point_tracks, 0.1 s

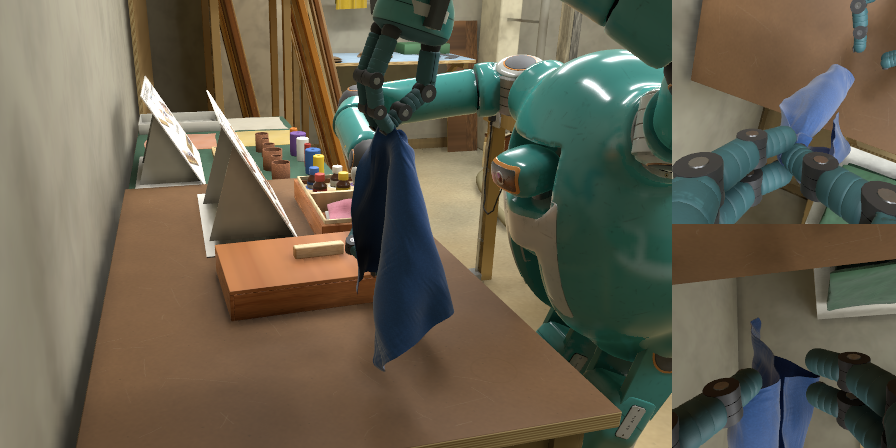R 76 56 878, 8 67 -74, 100 -2 8, 26, tips 0 -22 145, 12 21 147, -12 21 147. L 52 -114 702, -27 92 26, 85 11 51, 0, tips 0 7 145, 12 -1 147, -12 -2 145. Base. Camera 502, 0 -94 -34
0: (379.5, 206.5, 0.966)
1: (373.9, 265.0, 0.876)
2: (407.7, 264.1, 0.879)
3: (0.000, -0.022, 0.145)
4: (0.012, 0.021, 0.147)
5: (-0.012, 0.021, 0.147)
10: (417.3, 5.3, 0.670)
11: (390.7, 119.4, 0.707)
12: (375.6, 115.8, 0.697)
13: (0.000, 0.007, 0.145)
14: (0.012, -0.001, 0.147)
15: (-0.012, -0.002, 0.145)
base: (0.000, 0.000, 0.000)

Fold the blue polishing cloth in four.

0: (379.4, 206.4, 0.966)
1: (373.7, 265.0, 0.876)
2: (407.7, 264.0, 0.879)
3: (0.000, -0.023, 0.145)
5: (-0.012, 0.022, 0.147)
10: (417.4, 5.3, 0.670)
11: (390.8, 119.4, 0.707)
12: (375.7, 115.9, 0.696)
13: (0.000, -0.018, 0.130)
14: (0.012, 0.020, 0.135)
15: (-0.012, 0.016, 0.135)
